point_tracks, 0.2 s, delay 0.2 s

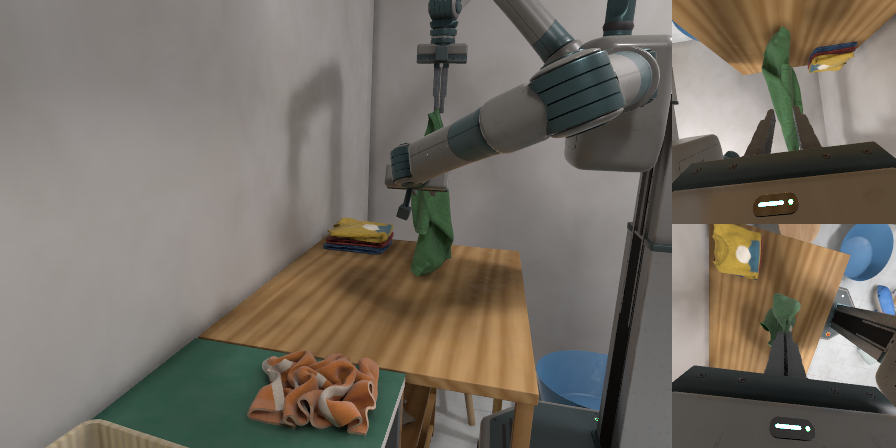R 280 -313 1373, -1 97 25, 98 6 -21, 2. L 210 -81 1206, 27 12 96, -96 -8 28, 33. Base. Camera 1254, 1 -97 -24
0: (440.6, 61.5, 1.343)
1: (433.7, 107.7, 1.375)
2: (442.1, 107.9, 1.371)
10: (417.2, 178.9, 1.091)
11: (411.8, 188.3, 1.214)
12: (434.2, 189.7, 1.199)
base: (0.000, 0.000, 0.000)

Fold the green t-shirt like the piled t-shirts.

0: (440.6, 63.0, 1.345)
1: (433.4, 109.2, 1.375)
2: (442.4, 109.2, 1.374)
10: (417.6, 178.2, 1.103)
11: (412.1, 187.5, 1.225)
12: (434.4, 188.9, 1.210)
